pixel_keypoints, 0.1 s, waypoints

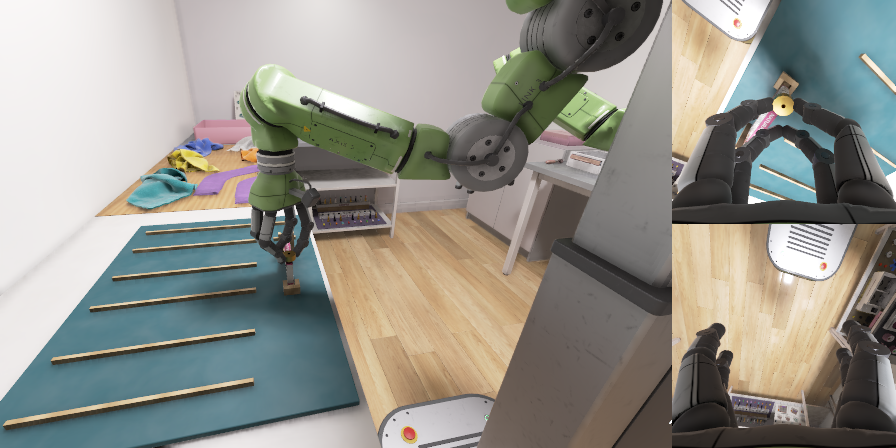R 381 -106 769, -2 90 44, -89 18 -42, 126, tips 18 -74 147, 18 74 147, -18 74 147, -18 -74 147. L -98 47 549, -2 90 44, -69 30 -66, 16, tips 18 15 146, 18 -17 146, -18 -7 146, -18 4 146. Base. Camera 370, 2 -90 -44

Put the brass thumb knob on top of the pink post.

R660364500 L445444507442539520453535495t500485494i500522491m500522488r500479488 B500500500
